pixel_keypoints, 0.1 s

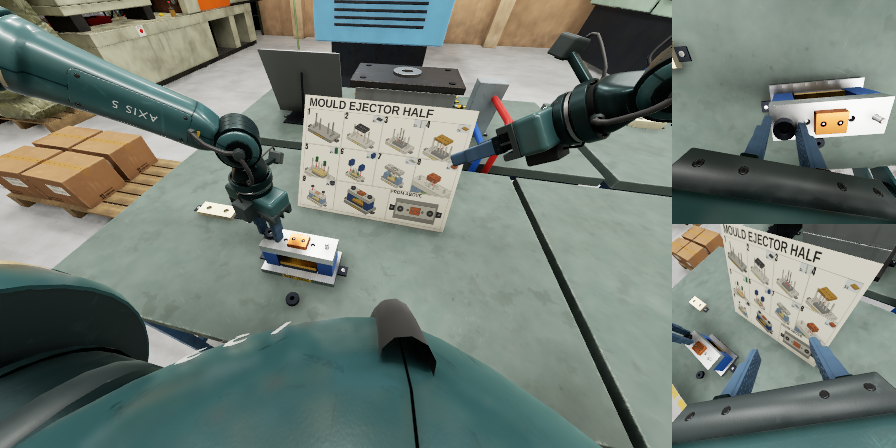R 242 -126 394, -39 3 92, 84 -40 37, 68. L -142 17 484, 1 66 75, 86 39 -35, 34. Base. Head 13 48. Camera 1338, 0 -66 -75

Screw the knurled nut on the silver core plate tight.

R724345501 L419446501447512517422509484 B500500500
